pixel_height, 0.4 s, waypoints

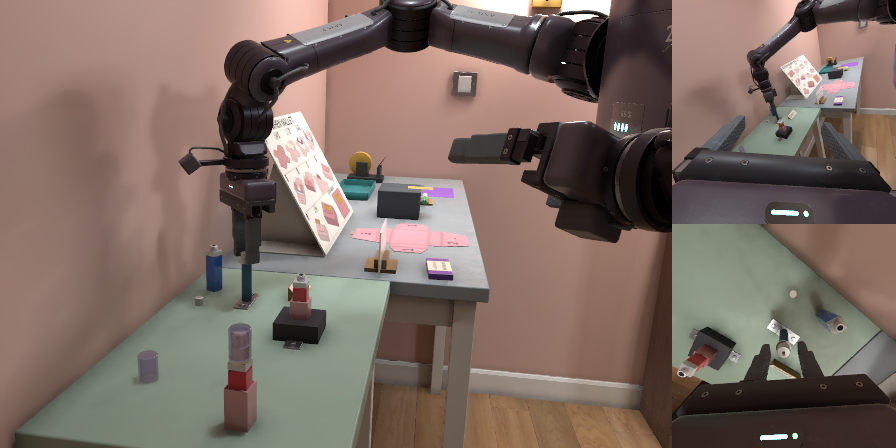R -134 275 920, 0 100 0, -51 0 86, 38. L 161 81 532, -42 13 90, 86 37 35, 110. Base. Camera 359, 1 24 97, 100 -3 0

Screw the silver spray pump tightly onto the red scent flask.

R245251084500500500462 L514174278 B500500500
